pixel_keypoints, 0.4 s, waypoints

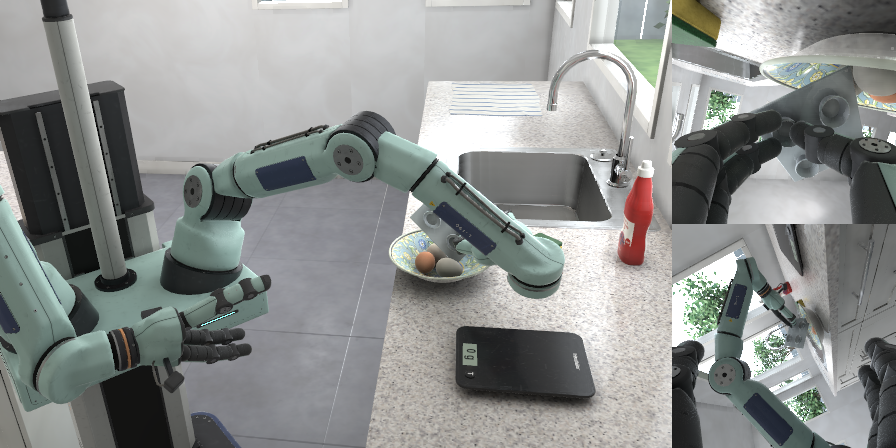R -141 145 1054, 86 -18 47, -28 60 75, 152, tips 0 -92 177, 15 91 179, -15 90 178. L 294 10 1379, -13 -22 97, -92 40 -3, 7, tips 0 17 175, 15 -11 174, -15 -13 177. Camera 749, -4 -89 -45

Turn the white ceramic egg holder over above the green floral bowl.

R336665500t500500500i500500500m500500500 L654516470636474466646468462t500479489i500511495m500517492
